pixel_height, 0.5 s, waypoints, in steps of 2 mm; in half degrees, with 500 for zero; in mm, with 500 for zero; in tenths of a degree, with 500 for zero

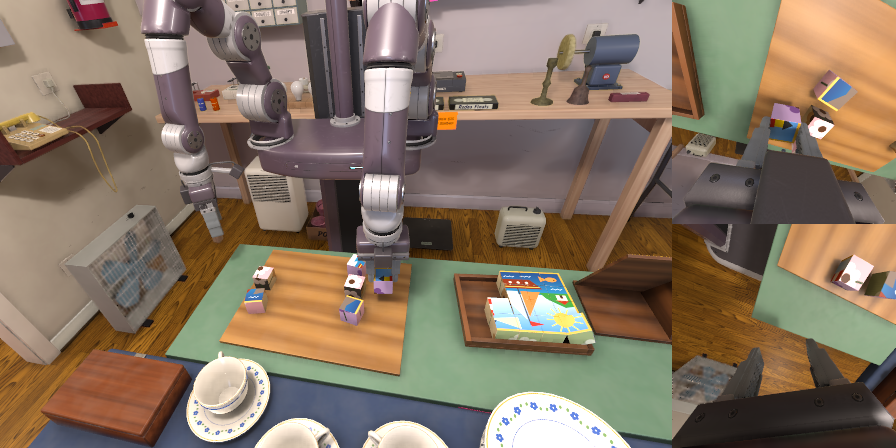R -341 467 671, -1 100 1, 34 1 -94, 60. L 52 509 504, 2 99 15, -100 0 8, 38. Base. Camera 1357, -5 59 80, 100 9 0

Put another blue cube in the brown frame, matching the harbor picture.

R246248430499549500489 L417273436487437504490 B500500500
